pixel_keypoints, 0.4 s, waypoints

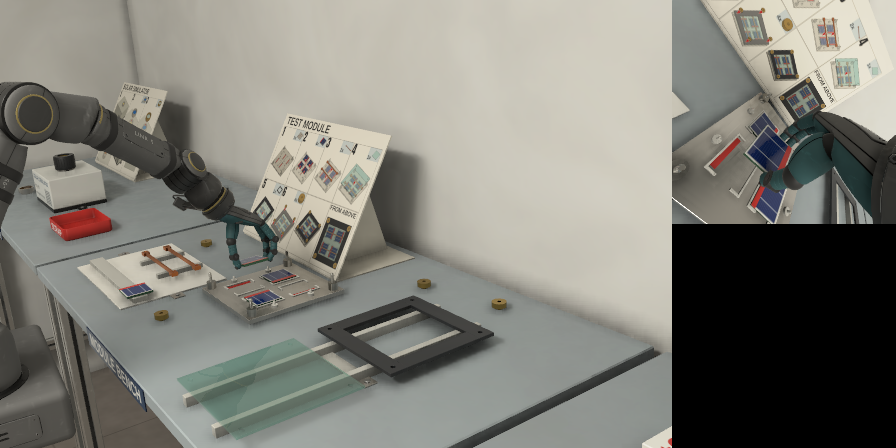R -157 66 1464, 16 97 17, 83 -22 50, 48, tips 13 9 105, 18 69 105, 3 70 105. Base. Camera 565, -8 -95 -30

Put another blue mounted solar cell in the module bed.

R449472489449571489474561484t499507499i500496500m500498500
